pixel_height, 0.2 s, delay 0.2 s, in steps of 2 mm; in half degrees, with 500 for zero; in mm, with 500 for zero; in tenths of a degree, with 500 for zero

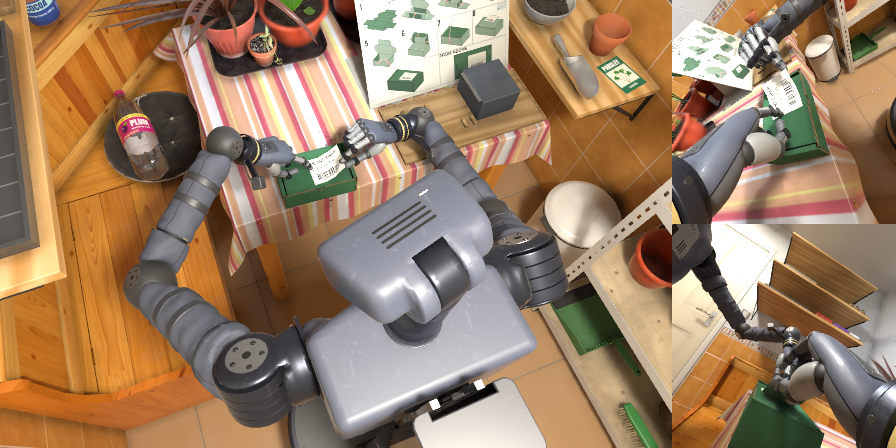R 24 1013 648, -77 41 -50, -39 -91 -15, 3, tips 17 34 124, 16 62 125, 6 44 74, -10 40 66, -21 39 60. L -132 1054 630, -1 100 -1, -84 -2 -54, 0, tips 33 -78 94, 29 -117 118, 5 -41 64, -10 -37 59, -22 -38 55. Base. Camera 1880, 0 90 43, 100 0 0

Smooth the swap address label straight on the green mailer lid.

R351160430500500500502t498498501i499499500m500500500r500500500l500500500 L277179406497499505500t500500500i495530507m500500500r500500500l500500501 B500500500
